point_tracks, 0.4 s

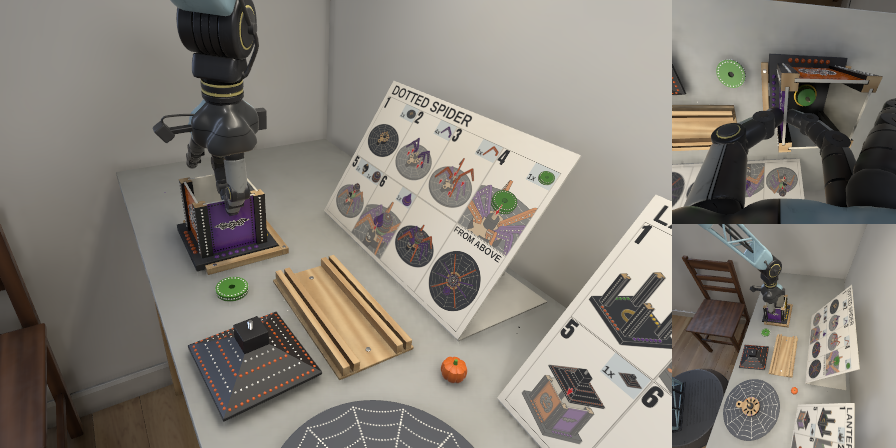R -179 -42 761, -8 81 58, -47 -55 69, 0, tips 0 -12 176, 30 125 157, 0 11 177, -30 124 157. Base. Camera 479, 3 -86 -52
0: (224.4, 132.1, 0.691)
1: (230.6, 201.1, 0.754)
2: (226.9, 195.0, 0.768)
3: (0.000, -0.012, 0.176)
4: (0.030, 0.125, 0.157)
5: (0.000, 0.011, 0.177)
6: (-0.030, 0.124, 0.157)
base: (0.000, 0.000, 0.000)

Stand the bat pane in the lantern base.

0: (224.1, 131.7, 0.690)
1: (231.6, 203.1, 0.748)
2: (225.2, 192.6, 0.772)
3: (0.000, -0.023, 0.175)
5: (0.000, 0.021, 0.177)
6: (-0.030, 0.125, 0.157)
